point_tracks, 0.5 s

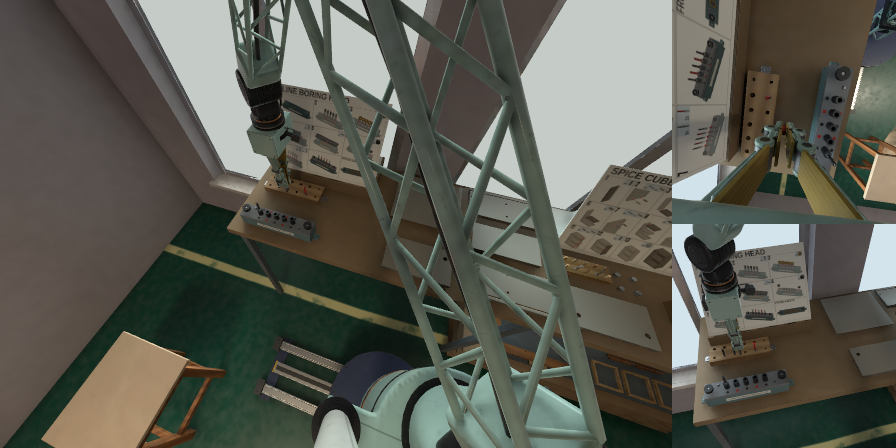R -187 -157 868, -1 53 85, -32 80 -51, 6. Base. Camera 781, 0 -55 -84
0: (276.5, 153.8, 0.767)
1: (284.7, 177.0, 0.875)
2: (281.6, 182.2, 0.862)
base: (0.000, 0.000, 0.000)

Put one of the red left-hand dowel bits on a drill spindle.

0: (253.2, 171.0, 0.709)
1: (264.7, 194.7, 0.815)
2: (261.9, 199.1, 0.805)
